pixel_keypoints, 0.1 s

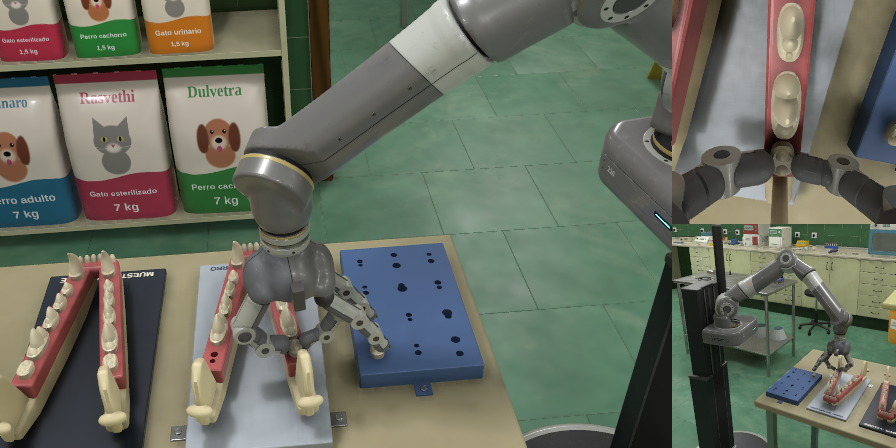R -54 163 1022, 4 81 59, 97 -18 18, 11, tips 0 -19 158, 30 110 168, 0 15 160, -30 110 168. Base. Camera 1754, -2 -81 -59

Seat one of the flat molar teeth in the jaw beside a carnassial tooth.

R453579500452683502467678500t500502499i500500500m500496499r500500500 B500500500
